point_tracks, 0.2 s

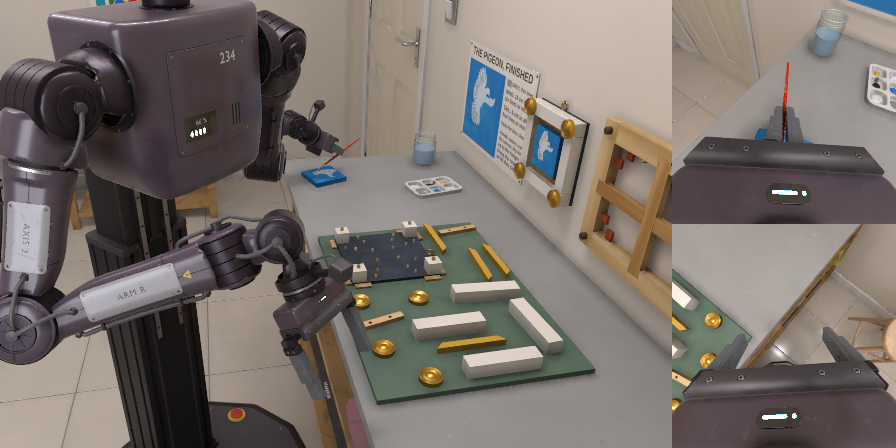R 7 204 847, 40 90 17, -56 39 -73, 110. L 8 -223 1787, 61 25 75, 66 36 -65, 4. Base. Camera 725, 1 -88 -47
0: (305.4, 291.3, 0.826)
1: (363.6, 340.6, 0.894)
2: (313.2, 391.9, 0.799)
10: (312.4, 135.0, 1.696)
11: (340.3, 150.4, 1.778)
12: (334.9, 148.2, 1.795)
base: (0.000, 0.000, 0.000)

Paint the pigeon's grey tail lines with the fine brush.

0: (305.4, 291.4, 0.826)
1: (363.5, 340.7, 0.894)
2: (313.1, 392.0, 0.799)
10: (310.9, 135.7, 1.679)
11: (339.6, 151.0, 1.761)
12: (333.6, 148.5, 1.778)
